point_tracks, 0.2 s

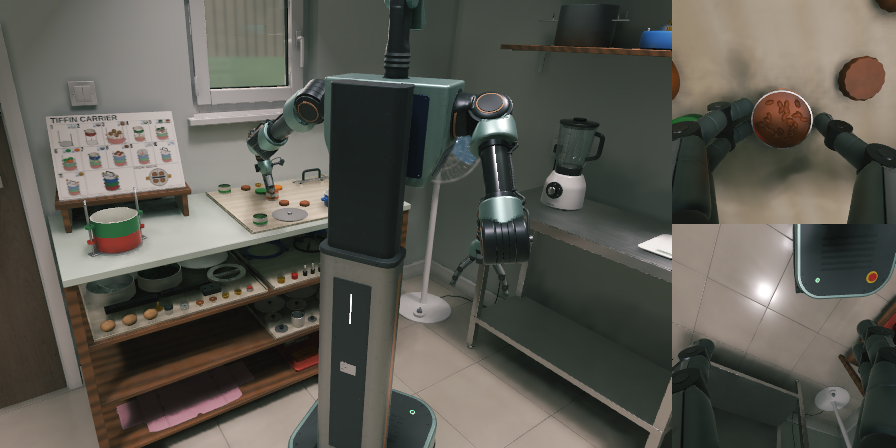R 424 181 1361, -3 93 38, -90 -19 40, 126, tips 0 -75 146, 12 74 147, -12 74 147. L -272 -135 1953, 17 89 42, 24 37 -90, 56, tips 0 37 145, 12 -36 147, -12 -36 146. Base. Camera 1465, 3 -93 -38
0: (484.5, 247.4, 1.316)
1: (504.2, 290.3, 1.332)
2: (453.6, 278.3, 1.390)
3: (0.000, -0.075, 0.146)
4: (0.012, 0.074, 0.147)
5: (-0.012, 0.074, 0.147)
10: (264.1, 164.4, 1.904)
11: (271.8, 193.9, 1.919)
12: (269.9, 188.4, 1.988)
13: (0.000, 0.037, 0.145)
14: (0.012, -0.036, 0.147)
15: (-0.012, -0.036, 0.146)
base: (0.000, 0.000, 0.000)

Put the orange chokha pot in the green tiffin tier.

0: (484.5, 247.4, 1.316)
1: (504.1, 290.2, 1.332)
2: (453.6, 278.3, 1.390)
10: (264.1, 164.4, 1.904)
11: (271.7, 193.5, 1.924)
12: (270.0, 188.7, 1.983)
13: (0.000, 0.031, 0.145)
14: (0.012, -0.031, 0.146)
15: (-0.012, -0.031, 0.146)
